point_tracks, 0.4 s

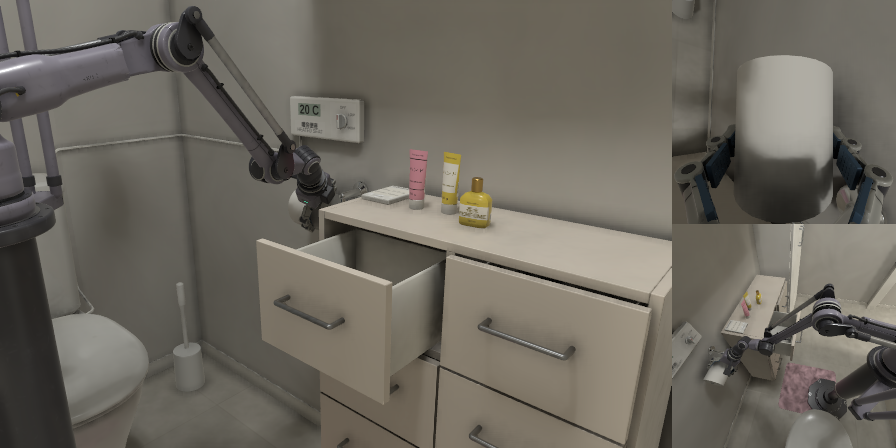R -38 -31 1294, 11 43 90, 51 -80 32, 94. Camera 475, -1 -95 -30
0: (312.9, 186.7, 1.186)
1: (307.8, 228.6, 1.275)
2: (331.4, 192.8, 1.312)

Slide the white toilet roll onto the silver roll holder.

0: (318.4, 193.9, 1.179)
1: (313.1, 235.2, 1.268)
2: (336.4, 199.6, 1.305)
